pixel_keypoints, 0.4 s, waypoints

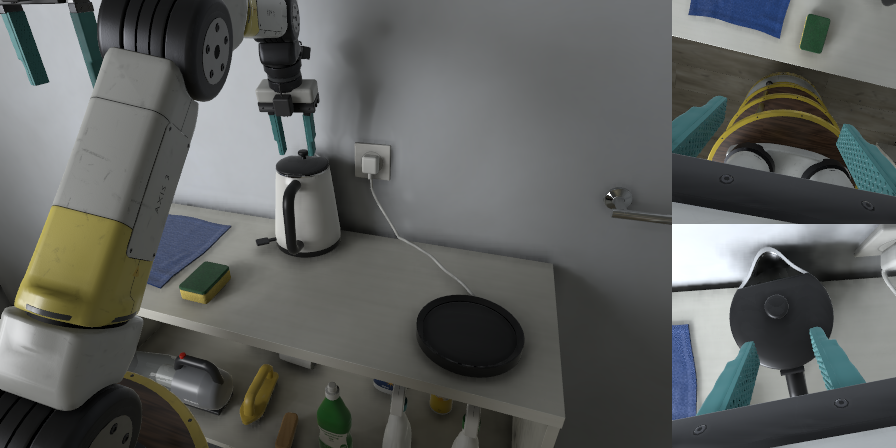R -82 -160 928, 9 72 69, 98 6 -19, 52. L -386 -211 634, 4 86 51, 94 15 -32, 110. Camera 577, -4 -86 -51

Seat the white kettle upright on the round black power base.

R444331461436414457471416455 L202143502268283502202278502
